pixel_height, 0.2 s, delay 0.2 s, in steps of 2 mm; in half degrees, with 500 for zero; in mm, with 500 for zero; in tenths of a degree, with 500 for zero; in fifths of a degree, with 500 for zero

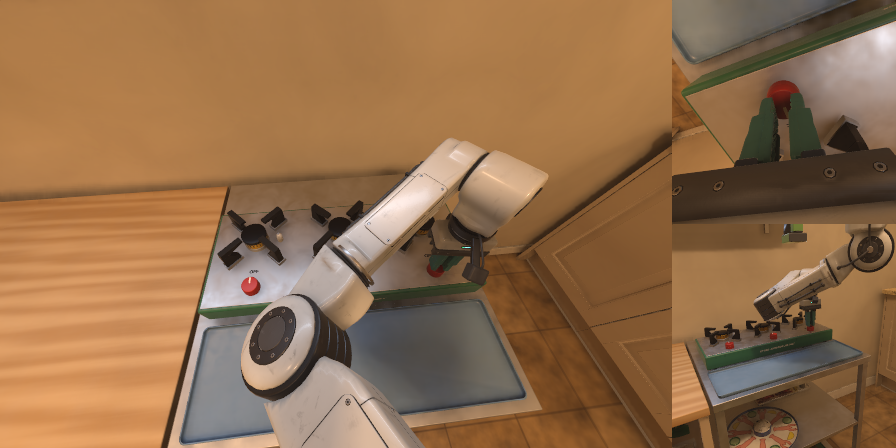R 225 441 217, 0 100 -1, -100 0 6, 15. Base. Head 10 54. Camera 1327, 0 81 59, 100 0 0

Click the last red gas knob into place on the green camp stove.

R454226479500500500539 B500500500
